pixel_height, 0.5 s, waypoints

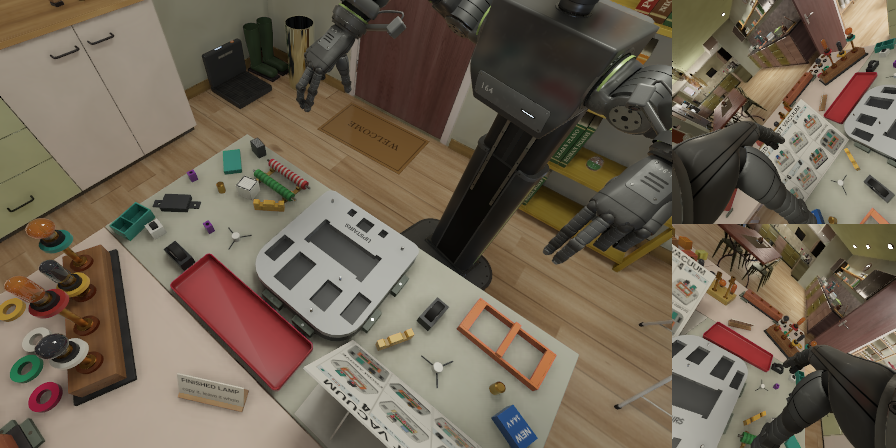R 0 394 576, 0 100 0, -81 0 -59, 81, tips 13 -11 103, 20 89 104, 5 90 105, -8 34 56, -18 33 50. L 326 352 241, 0 100 0, 81 0 59, 81, tips 13 11 103, 20 -89 104, 5 -90 105, -8 -34 55, -18 -33 50. Base. Camera 813, 3 82 57, 100 -4 0

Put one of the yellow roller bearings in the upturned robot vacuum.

R327095419t500500500i500500500m500500500r500500500l501500501 L578232461500500500500t500500500i500500500m500500500r500500500l500500500 B540468522
